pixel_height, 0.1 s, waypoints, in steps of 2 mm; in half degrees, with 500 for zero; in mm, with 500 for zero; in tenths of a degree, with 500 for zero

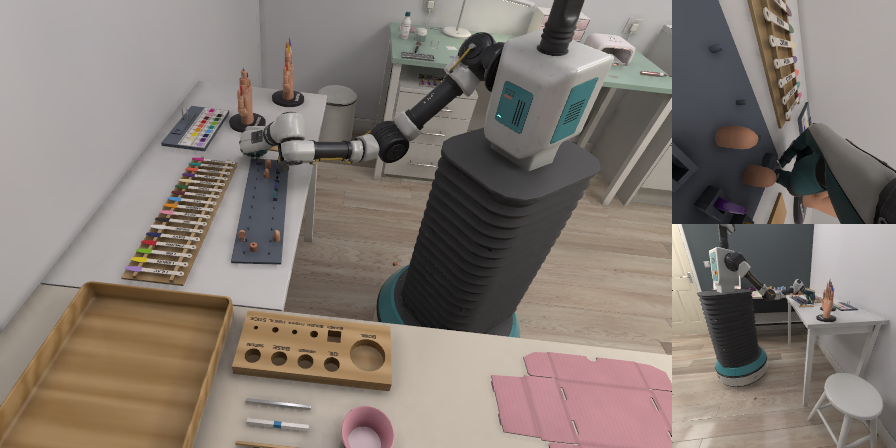R -190 722 1109, -6 77 64, -100 0 -9, 0, tips 15 39 124, 16 55 126, 7 44 68, -10 41 61, -21 40 55. Base. Camera 1516, 6 66 75, 100 -8 0

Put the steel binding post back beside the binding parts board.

R254153398500501499500t501505498i501495498m500500500r500500500l500499500 B501500500
